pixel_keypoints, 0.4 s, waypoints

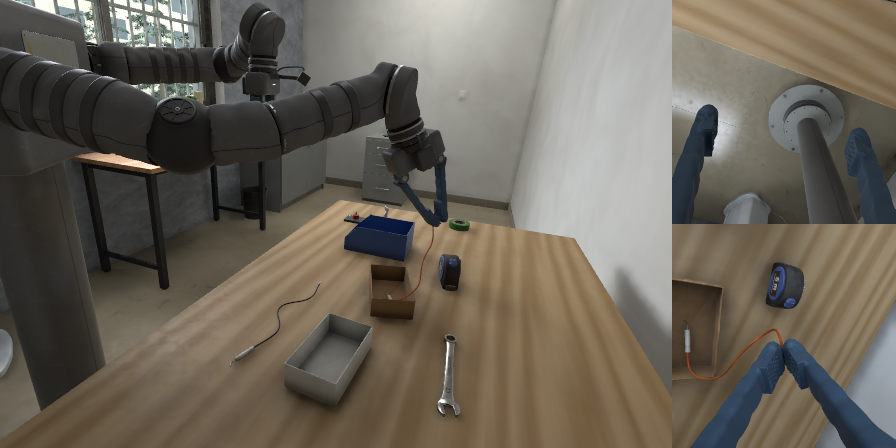R 193 -13 704, 40 82 41, 86 -48 13, 1. L -171 -186 873, -5 94 35, -19 34 -92, 124. Camera 398, 5 -94 -35

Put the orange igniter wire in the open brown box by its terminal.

R546428626558507614563502619 L427304500416390500438377500
